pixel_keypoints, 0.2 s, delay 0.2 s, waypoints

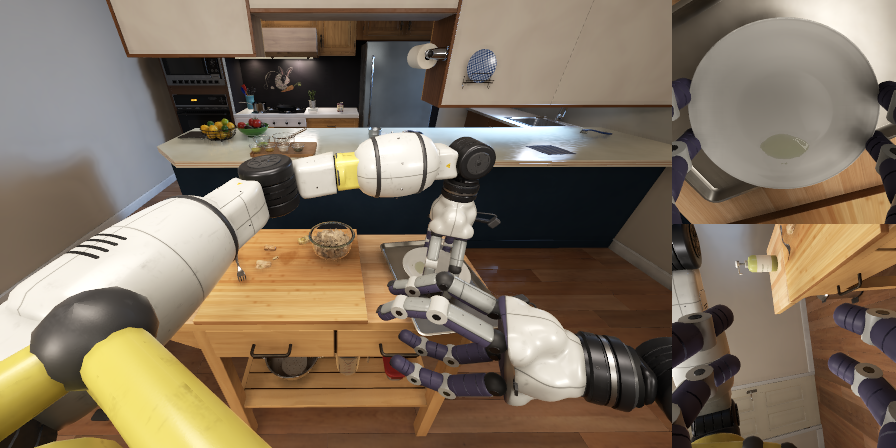R 119 186 459, -85 0 53, 26 87 42, 102, tips 30 -64 235, 29 63 235, -29 63 235, -29 -64 234. L 308 130 778, -2 85 52, -34 48 -81, 182, tips 29 106 236, 29 -102 236, -29 -103 236, -29 105 235. Camera 598, 0 -84 -54

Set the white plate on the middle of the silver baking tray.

R639675499558612497569685502t500501500i500500500m500500500r500500500 L608525520599603534600544511t499479504i500534504m500535505r501460505
